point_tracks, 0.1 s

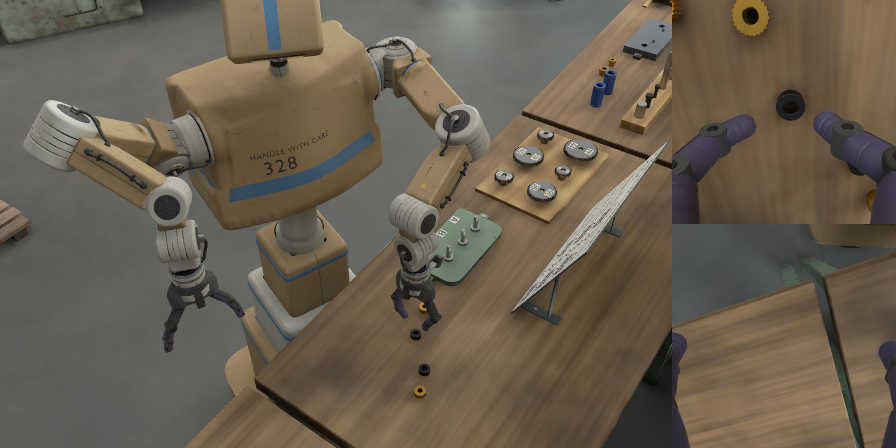R -250 198 1367, 6 72 69, 86 -39 33, 126, tips 0 -74 146, 0 74 147. L 173 209 1581, 6 72 69, 77 41 -49, 39, tips 0 28 146, 0 -27 147. Base. Camera 1308, -6 -72 -69
0: (190.9, 285.7, 1.284)
1: (167.8, 344.5, 1.343)
2: (238.4, 310.5, 1.391)
3: (0.000, -0.074, 0.146)
4: (0.000, 0.074, 0.147)
10: (414.5, 281.8, 1.498)
11: (424.9, 324.3, 1.567)
12: (403.0, 311.7, 1.596)
13: (0.000, 0.028, 0.146)
14: (0.000, -0.027, 0.147)
base: (0.000, 0.000, 0.000)

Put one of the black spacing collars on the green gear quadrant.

0: (190.8, 285.8, 1.283)
1: (167.7, 344.6, 1.343)
2: (238.3, 310.6, 1.391)
10: (415.3, 289.6, 1.509)
11: (425.7, 331.6, 1.578)
12: (403.8, 318.9, 1.607)
14: (0.000, -0.028, 0.146)
